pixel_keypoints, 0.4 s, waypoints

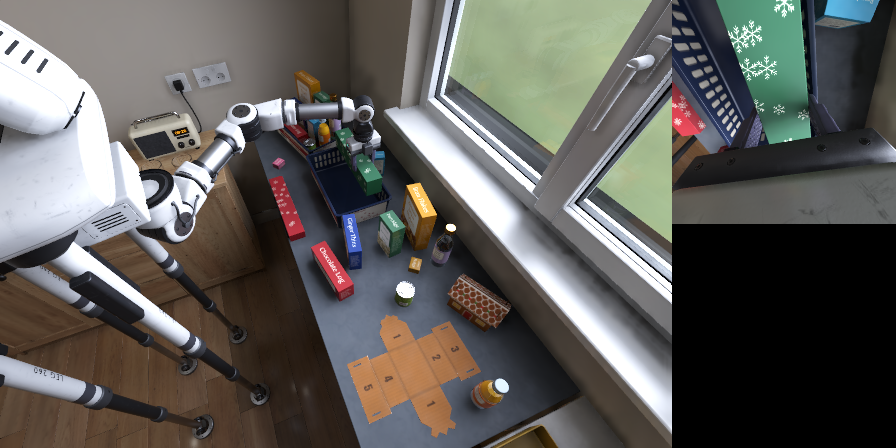R 99 -218 1130, 7 62 78, 92 -34 19, 59. Base. Camera 921, -6 -62 -78

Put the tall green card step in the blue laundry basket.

R528395535519437533535429532 B500500500
